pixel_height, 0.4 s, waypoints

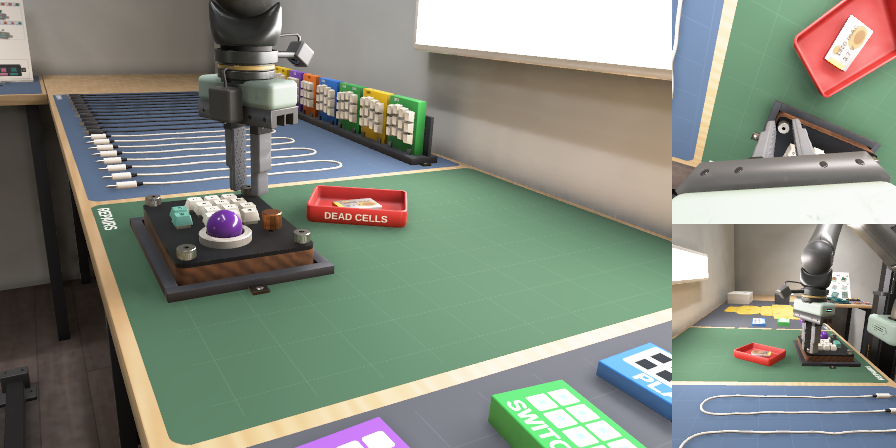R -97 190 672, 0 100 0, 82 0 -57, 23. Base. Camera 235, 1 34 94, 100 -3 0

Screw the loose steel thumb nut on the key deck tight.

R247182045500588500477 B500500500
